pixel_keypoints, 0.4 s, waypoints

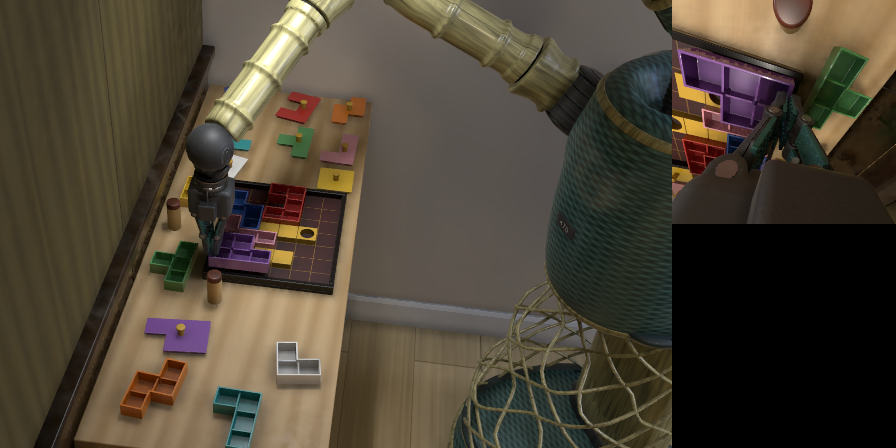R -243 34 1816, -7 75 66, -99 -11 3, 3. Camera 1291, 7 -75 -65

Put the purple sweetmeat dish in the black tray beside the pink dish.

R376458504382528504373527504
